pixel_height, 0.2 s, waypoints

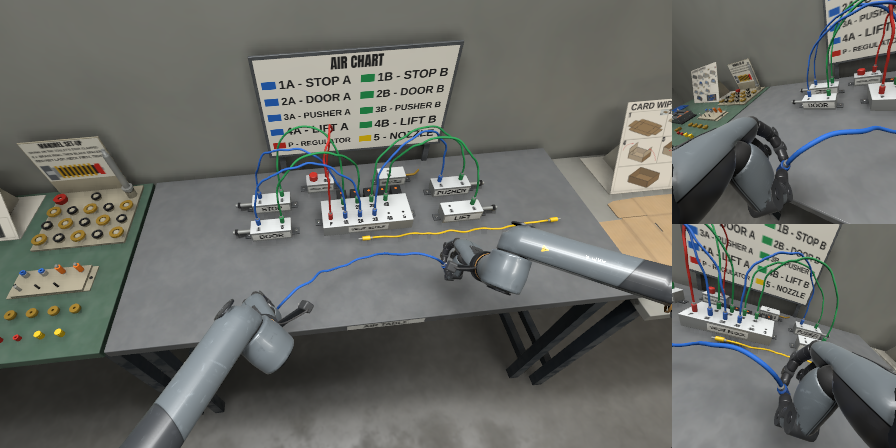R 249 759 480, -30 95 10, 21 -4 98, 1, tips 16 34 107, 25 57 109, 6 45 63, -14 43 55. L -165 758 363, 18 94 30, 75 7 -66, 0, tips 15 -34 107, 25 -57 109, 6 -45 63, -14 -43 56. Base. Camera 854, -2 77 64, 100 3 0

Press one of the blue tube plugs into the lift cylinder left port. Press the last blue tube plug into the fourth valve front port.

R443258100505508512499t504510496i499489492m500500500r500500500 L289314106510472494501t507480489i499521484m500501501r500501501
